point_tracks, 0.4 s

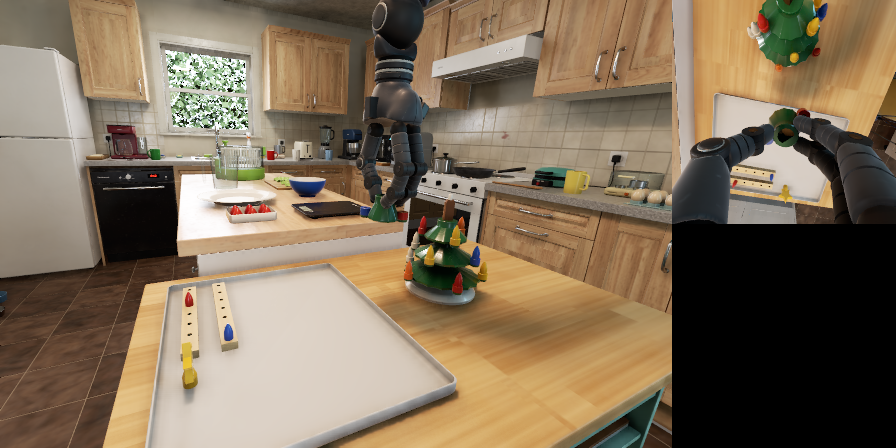R 85 -54 543, -3 97 26, 53 24 -81, 23, tips 0 -23 176, 15 21 178, -15 23 178. Base. Camera 318, 3 -96 -26
0: (389.3, 119.8, 0.512)
1: (376.0, 190.3, 0.561)
2: (392.3, 194.2, 0.526)
3: (0.000, -0.023, 0.176)
4: (0.015, 0.021, 0.178)
5: (-0.015, 0.023, 0.178)
base: (0.000, 0.000, 0.000)

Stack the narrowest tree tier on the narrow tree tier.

0: (429.2, 96.1, 0.550)
1: (415.9, 164.5, 0.591)
2: (429.2, 165.7, 0.571)
3: (0.000, -0.006, 0.170)
4: (0.015, 0.006, 0.173)
5: (-0.015, 0.009, 0.173)
